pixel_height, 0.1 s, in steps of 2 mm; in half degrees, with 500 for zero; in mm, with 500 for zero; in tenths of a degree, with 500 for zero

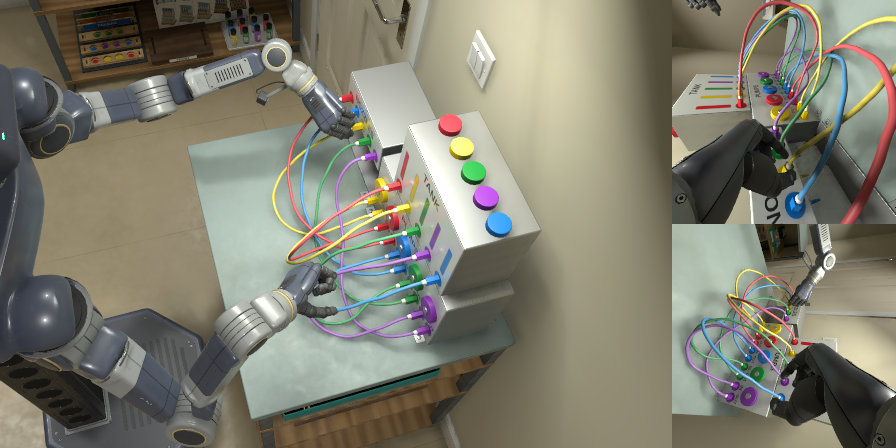R 55 1064 455, 74 67 3, -4 0 100, 18, tips 15 24 124, 15 70 125, 6 44 74, -10 40 66, -21 39 60. L 99 1181 939, 69 70 21, -29 0 96, 8, tips 15 -30 124, 15 -63 125, 6 -43 74, -10 -40 66, -21 -39 59. Base. Camera 2194, 5 87 50, 100 -6 0

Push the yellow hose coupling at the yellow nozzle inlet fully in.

R329297565500500500499t500500500i500500500m500500500r500499499l500500500 L346127505500500500501t500500500i500499500m500501500r500500500l500500500
